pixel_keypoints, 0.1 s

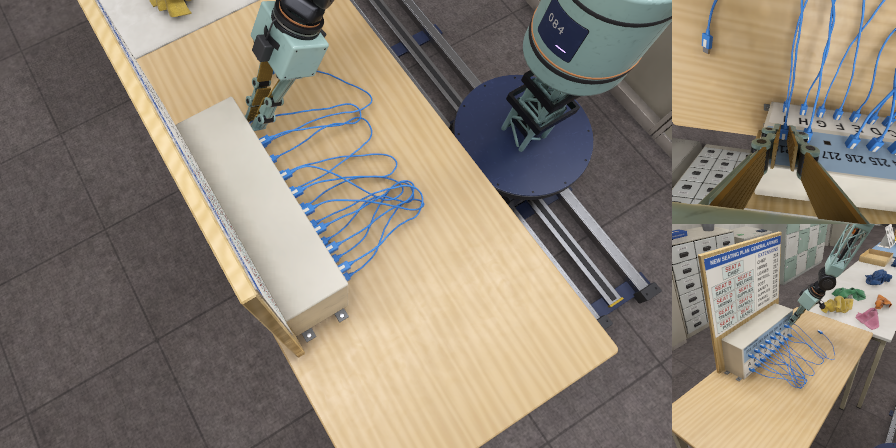R -165 -225 1076, -40 53 75, 51 81 -30, 15. Camera 1093, -2 -33 -94

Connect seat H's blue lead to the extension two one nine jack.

R437276501416335497421346501
